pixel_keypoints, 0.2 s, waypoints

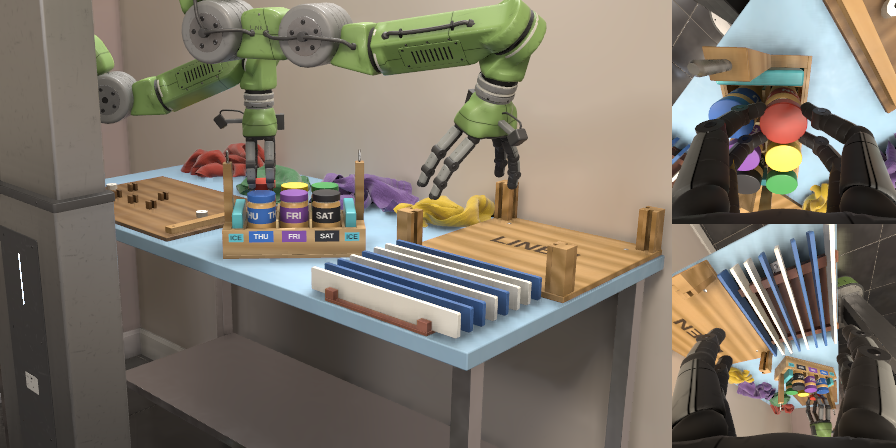R 210 -69 1381, -16 82 55, -89 13 -44, 126, tips 18 -74 147, 18 74 147, -18 74 147, -18 -74 147. L -150 -89 1776, 1 96 27, -3 -27 96, 36, tips 20 25 145, 18 -27 146, -18 -26 146, -18 25 145. Base. Camera 532, 0 -96 -27

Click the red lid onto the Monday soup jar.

R650333500668427500592441500i500500500m500500500r500500500 L423352501426436497425442505t499469485i502546475m502545476r502456477 B500500500
